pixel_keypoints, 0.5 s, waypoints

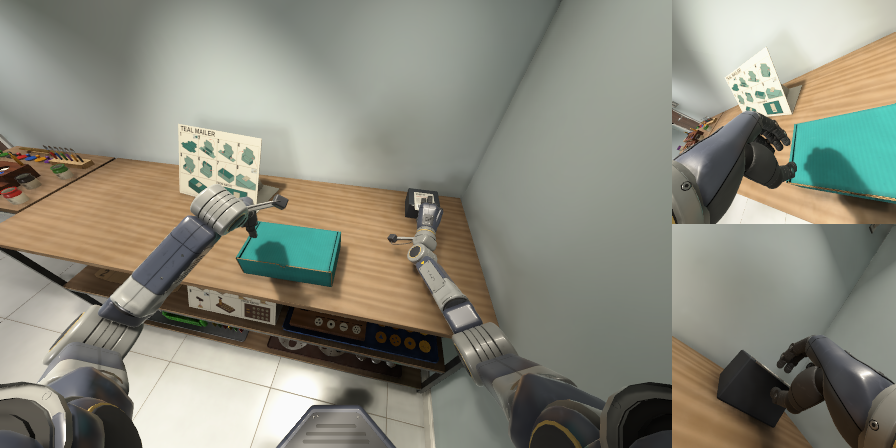R 338 -57 854, 35 -24 90, 10 -95 -30, 31, tips 15 24 124, 24 70 126, 6 70 126, -10 40 66, -21 39 59. L -227 11 616, -4 61 79, 31 76 -57, 26, tips 15 -26 124, 21 -68 125, 4 -67 125, -12 -68 122, -28 -70 109. Base. Head 0 45. Camera 640, 0 -71 -71

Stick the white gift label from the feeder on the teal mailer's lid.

R587486501585484498588468503t500503501i500494500m500494500r500500500l500500500 L404459498418517495416493502t500500500m500500499l500500500 B500500500 E500500
